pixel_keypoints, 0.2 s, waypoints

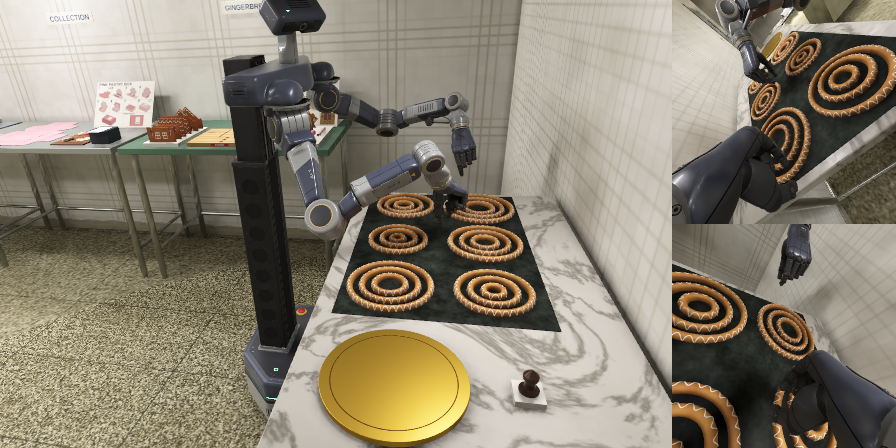R 312 -20 1286, 5 90 43, 73 -33 60, 11, tips 15 27 124, 16 64 125, 7 43 74, -10 40 66, -22 39 60. L 434 -185 1556, 23 89 39, 20 -44 88, 11, tips 15 -27 124, 16 -64 125, 6 -43 74, -10 -40 66, -22 -39 59. Base. Camera 617, -5 -90 -43

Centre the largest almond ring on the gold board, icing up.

R617427513613489510618482516t500500500i500502500m500500500r500500500l500500500 L623374496626422499626427493t500500501i500497500m500500501r500500501l501500500 B500500500
